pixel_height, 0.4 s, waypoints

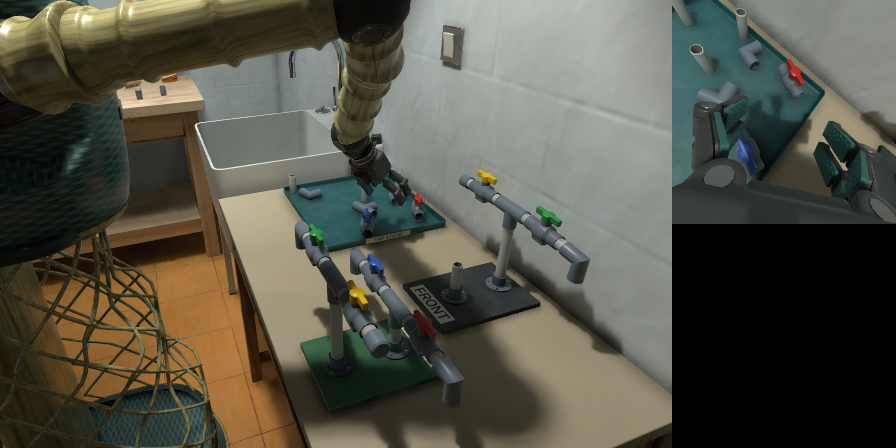R 125 527 1131, 44 81 39, 71 -5 -70, 93. Base. Camera 653, -1 48 88, 100 2 0

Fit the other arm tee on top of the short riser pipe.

R367184093524515482500 B500500500
